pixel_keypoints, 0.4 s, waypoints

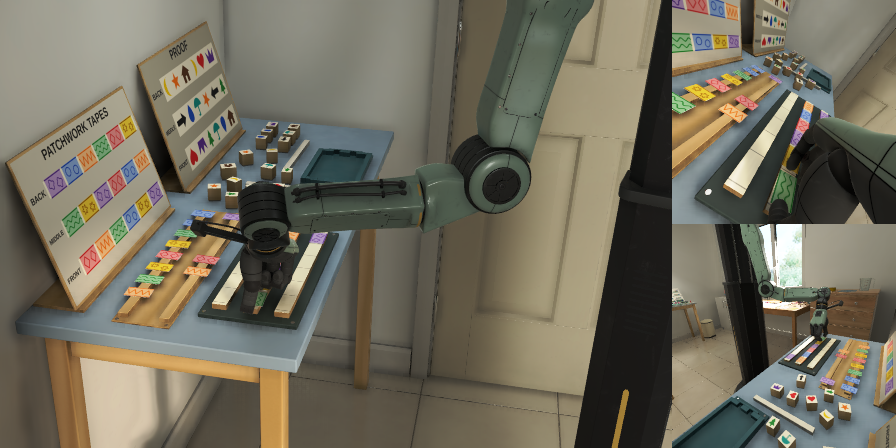R -136 127 1457, -16 88 46, 19 -43 88, 27, tips 22 25 129, 22 88 130, 8 52 89, -13 48 80. Base. Camera 1565, 3 -90 -43

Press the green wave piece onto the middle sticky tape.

R429515497415617497423594500t499500501i500500500m500500500r500500500 B500500500
